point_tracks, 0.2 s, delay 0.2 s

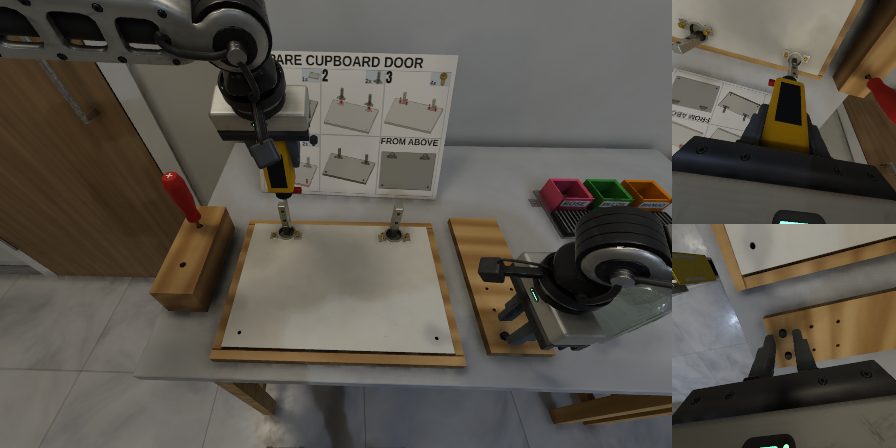R 268 156 428, 0 64 77, 1 -77 64, 25. L -89 -102 437, 0 34 94, -100 -1 0, 42. Base. Head 0 50. Camera 1321, 0 -64 -77
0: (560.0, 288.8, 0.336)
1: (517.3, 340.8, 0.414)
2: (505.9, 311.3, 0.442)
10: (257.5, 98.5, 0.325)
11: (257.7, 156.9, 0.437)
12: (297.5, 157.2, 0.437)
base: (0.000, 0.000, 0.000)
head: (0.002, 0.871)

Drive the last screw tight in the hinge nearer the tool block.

0: (560.0, 289.2, 0.336)
1: (517.3, 341.1, 0.414)
2: (505.9, 311.5, 0.442)
10: (267.3, 98.9, 0.324)
11: (268.5, 157.2, 0.437)
12: (302.0, 157.6, 0.437)
base: (0.000, 0.000, 0.001)
